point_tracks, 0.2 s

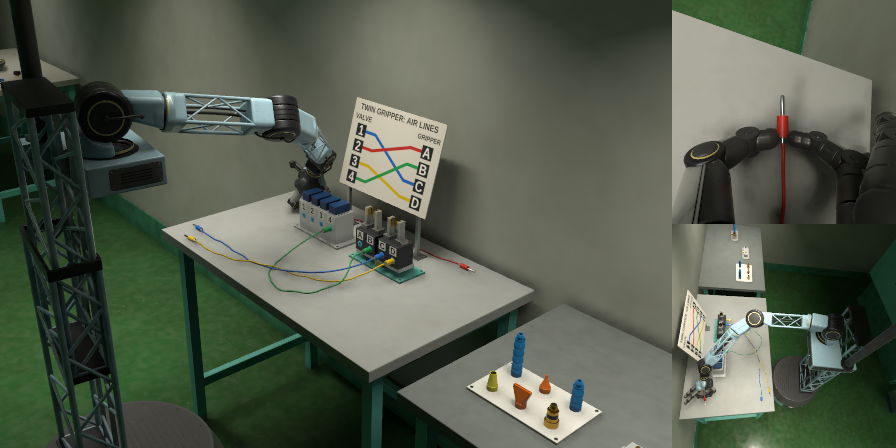R -131 -82 2870, -29 57 77, 65 -47 59, 8, tips 0 -18 158, 30 118 162, 0 13 160, -30 118 162. Base. Camera 1116, 0 -91 -41
0: (308.4, 181.7, 2.777)
1: (297.6, 202.8, 2.862)
2: (302.7, 199.4, 2.878)
3: (0.000, -0.018, 0.158)
4: (0.030, 0.118, 0.162)
5: (0.000, 0.013, 0.160)
6: (-0.030, 0.118, 0.162)
base: (0.000, 0.000, 0.000)

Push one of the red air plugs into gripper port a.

0: (308.4, 181.7, 2.777)
1: (298.3, 202.3, 2.864)
2: (302.0, 199.9, 2.876)
3: (0.000, -0.007, 0.151)
4: (0.030, 0.110, 0.168)
5: (0.000, -0.006, 0.149)
6: (-0.030, 0.110, 0.168)
